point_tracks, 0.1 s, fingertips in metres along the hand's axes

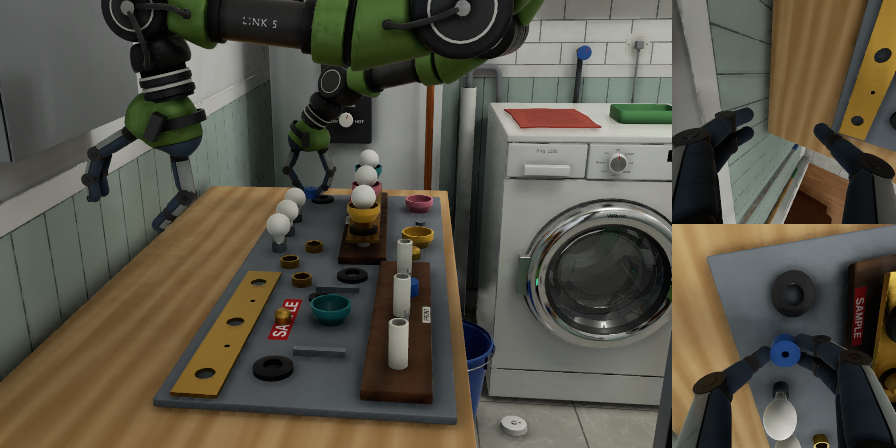R -56 -79 1483, 2 94 33, 99 4 -16, 24, tips 0 -21 145, 12 20 147, -12 20 146. L -252 -25 827, -46 82 35, 88 48 5, 66, tips 0 42 146, 12 -41 147, -12 -41 147. Base. Camera 470, -1 -94 -33
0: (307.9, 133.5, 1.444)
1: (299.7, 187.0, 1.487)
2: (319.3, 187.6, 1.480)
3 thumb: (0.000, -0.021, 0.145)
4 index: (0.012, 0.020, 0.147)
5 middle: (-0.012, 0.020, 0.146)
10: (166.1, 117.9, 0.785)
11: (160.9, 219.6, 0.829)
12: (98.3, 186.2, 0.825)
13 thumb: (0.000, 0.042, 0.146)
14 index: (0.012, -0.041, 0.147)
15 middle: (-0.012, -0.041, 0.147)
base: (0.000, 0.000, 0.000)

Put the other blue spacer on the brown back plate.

0: (307.2, 113.3, 1.409)
1: (302.0, 168.8, 1.450)
2: (315.7, 168.9, 1.447)
3 thumb: (0.000, -0.014, 0.143)
4 index: (0.012, 0.014, 0.145)
5 middle: (-0.012, 0.014, 0.144)
10: (166.4, 117.9, 0.785)
11: (161.4, 219.8, 0.829)
12: (98.1, 186.0, 0.824)
13 thumb: (0.000, 0.043, 0.146)
14 index: (0.012, -0.042, 0.146)
15 middle: (-0.012, -0.042, 0.146)
